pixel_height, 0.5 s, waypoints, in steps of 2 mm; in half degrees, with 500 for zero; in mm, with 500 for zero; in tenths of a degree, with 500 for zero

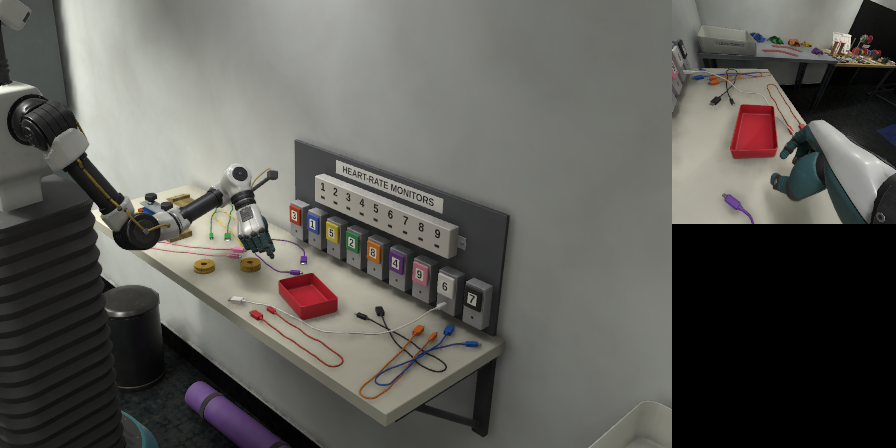R -168 869 1772, 43 90 0, 3 -2 -100, 13, tips 15 27 125, 15 66 125, 7 43 74, -10 40 66, -21 39 60. Base. Camera 1829, 0 41 91, 100 -1 0

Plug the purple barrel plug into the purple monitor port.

R275262466501519487499t501501499i500500500m500500500r500500500l500500500 B500500500
